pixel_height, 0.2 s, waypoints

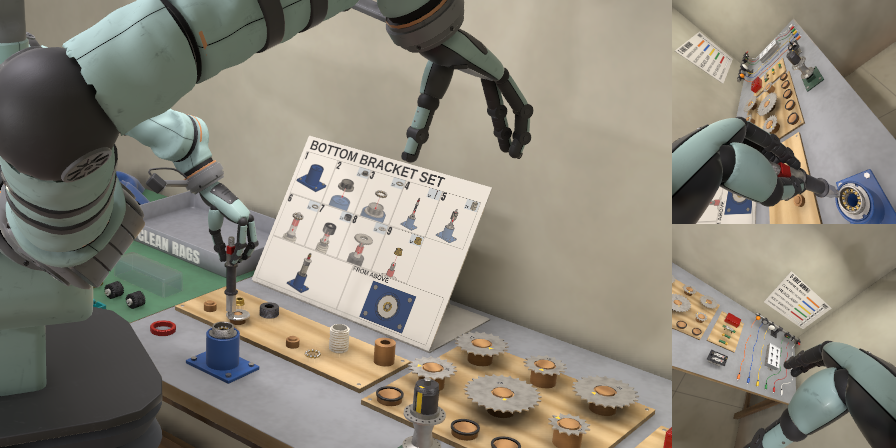R 124 270 942, 0 100 0, 91 0 41, 81, tips 13 -10 103, 18 89 104, 3 90 105. L -132 663 1632, 1 100 1, -93 0 36, 8, tips 13 -28 105, 20 -47 106, 5 -50 105. Base. Camera 858, 2 35 94, 100 -5 0

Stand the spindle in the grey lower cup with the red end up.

R462146588500500500500 L224257192499500500492t501492498i500503499m500504498 B500499500
